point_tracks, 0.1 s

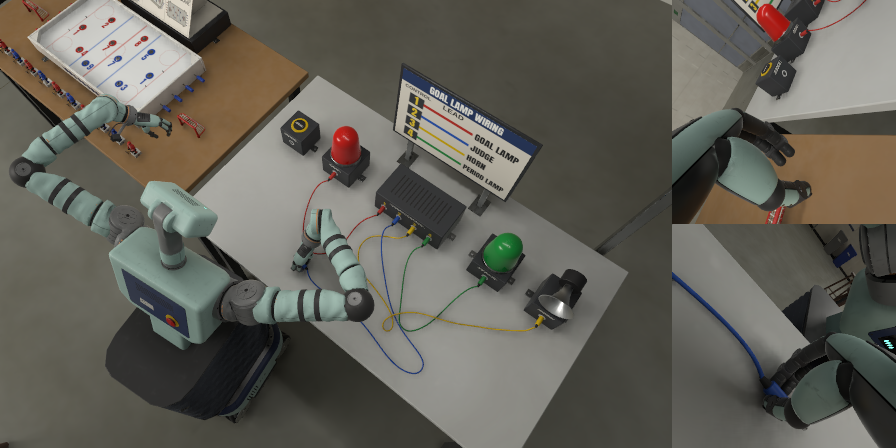R -104 133 1603, -2 38 92, -70 66 -29, 9, tips 13 30 103, 18 52 105, 4 52 104. L -587 -302 1664, 12 36 93, -97 24 3, 28, tips 13 -19 105, 18 -60 105, 3 -60 106. Base. Camera 1526, -3 -41 -91
0: (301.2, 251.7, 1.492)
1: (306.1, 260.8, 1.607)
2: (299.6, 267.0, 1.599)
3: (0.013, 0.030, 0.103)
4: (0.018, 0.052, 0.105)
5: (0.004, 0.052, 0.104)
10: (143.6, 113.2, 1.553)
11: (153.9, 135.1, 1.665)
12: (167.6, 131.6, 1.663)
13: (0.013, -0.019, 0.105)
14: (0.018, -0.060, 0.105)
15: (0.003, -0.060, 0.106)
base: (0.000, 0.000, 0.000)

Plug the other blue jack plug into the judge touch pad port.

0: (301.6, 252.0, 1.494)
1: (305.5, 261.9, 1.608)
2: (301.1, 266.2, 1.603)
3: (0.013, 0.039, 0.100)
4: (0.017, 0.044, 0.102)
5: (0.004, 0.048, 0.103)
10: (144.0, 113.2, 1.553)
11: (154.2, 135.0, 1.665)
12: (167.8, 131.5, 1.663)
14: (0.018, -0.059, 0.105)
